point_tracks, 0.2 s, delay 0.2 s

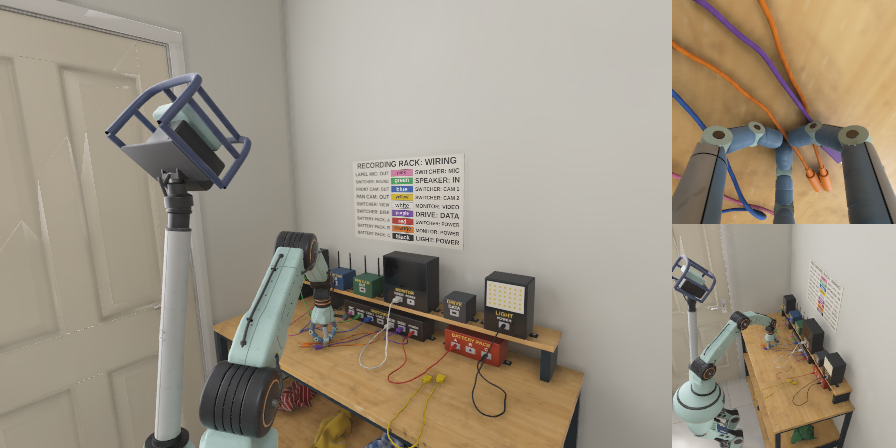R -42 446 1263, 4 99 15, -78 13 -61, 6, tips 0 -11 132, 11 7 132, -8 5 132. Base. Camera 628, -5 -99 -15
0: (322.3, 311.7, 1.245)
1: (326.7, 341.0, 1.271)
2: (321.0, 343.4, 1.255)
3: (0.000, -0.011, 0.132)
4: (0.011, 0.007, 0.132)
5: (-0.008, 0.005, 0.132)
base: (0.000, 0.000, 0.000)

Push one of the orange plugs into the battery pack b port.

0: (322.3, 312.4, 1.246)
1: (326.0, 341.9, 1.270)
2: (321.7, 343.7, 1.257)
3: (0.000, -0.004, 0.132)
4: (0.014, 0.007, 0.132)
5: (-0.002, 0.001, 0.132)
